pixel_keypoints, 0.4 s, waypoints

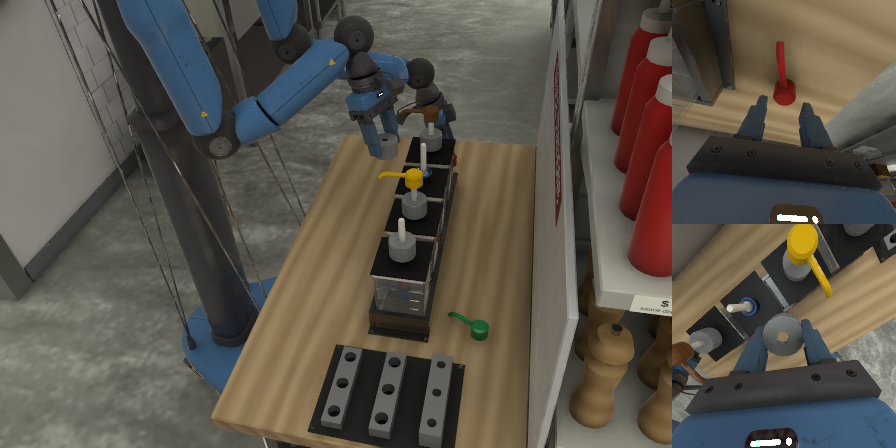R 99 -164 1182, 29 83 48, -66 54 -53, 48. L 299 -204 1525, 43 72 54, 18 -65 74, 46. Base. Camera 920, -10 -75 -65

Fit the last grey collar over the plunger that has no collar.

R563271496584343498573363501 L596328500 B500500500
